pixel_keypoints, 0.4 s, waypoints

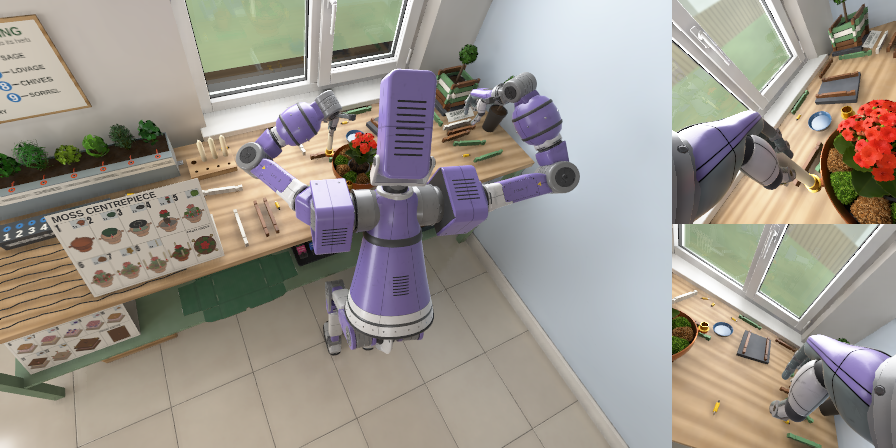R 476 -382 1230, -9 52 85, -30 -83 48, 22, tips 15 21 124, 15 73 125, 6 43 74, -10 40 66. L -17 -352 1301, -9 53 84, -10 84 -54, 12, tips 16 -33 124, 24 -60 126, 7 -61 125, -10 -43 56. Base. Camera 1947, 9 -53 -84

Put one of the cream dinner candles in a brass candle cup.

R647295500634342502630333498t500500500i500500500m500500500r500500499 L497324507494364509495359504t502488496i499507498m500505498r500500500 B500500500
